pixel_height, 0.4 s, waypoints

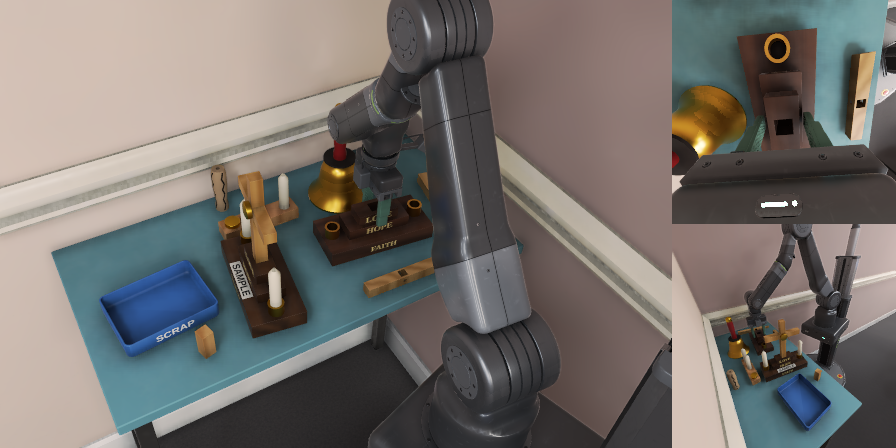R 101 900 973, -1 100 -1, 39 0 -92, 54. Camera 971, 2 70 72, 100 -3 0

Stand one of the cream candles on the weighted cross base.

R368191114500495500486
